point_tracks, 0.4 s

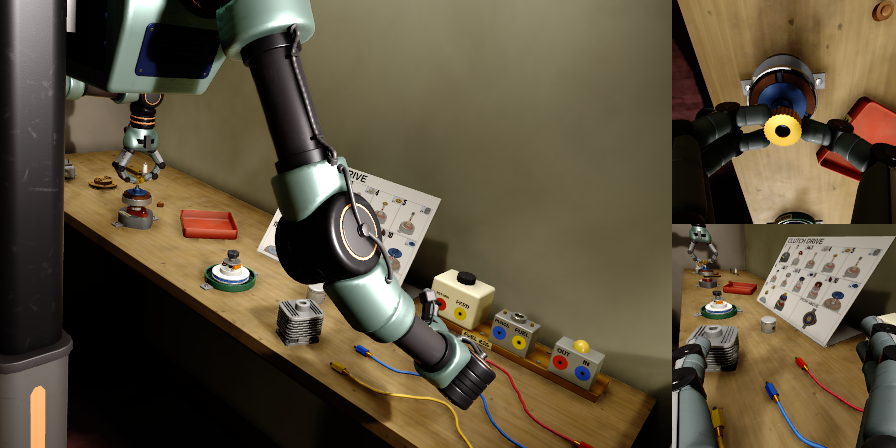R 100 146 1032, -34 -30 89, 94 -10 33, 126, tips 0 -75 146, 12 74 147, -12 74 147. L -515 -110 1508, -17 93 33, 74 -10 67, 20, tips 0 20 129, 12 -18 130, -12 -18 131. Base. Camera 599, 17 -93 -33
0: (423.2, 337.0, 0.926)
1: (353.2, 311.0, 1.009)
2: (427.4, 299.0, 1.056)
3: (0.000, -0.075, 0.146)
4: (0.012, 0.074, 0.147)
5: (-0.012, 0.074, 0.147)
10: (140.6, 136.1, 1.468)
11: (145.1, 180.6, 1.521)
12: (130.2, 181.4, 1.494)
13: (0.000, 0.020, 0.129)
14: (0.012, -0.018, 0.130)
15: (-0.012, -0.018, 0.131)
base: (0.000, 0.000, 0.000)

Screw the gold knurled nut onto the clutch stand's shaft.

0: (423.2, 337.1, 0.926)
1: (353.2, 311.0, 1.008)
2: (427.4, 299.0, 1.056)
10: (139.7, 137.7, 1.470)
11: (141.6, 182.2, 1.518)
12: (132.1, 182.8, 1.501)
13: (0.000, 0.010, 0.125)
14: (0.012, -0.007, 0.124)
15: (-0.012, -0.006, 0.124)
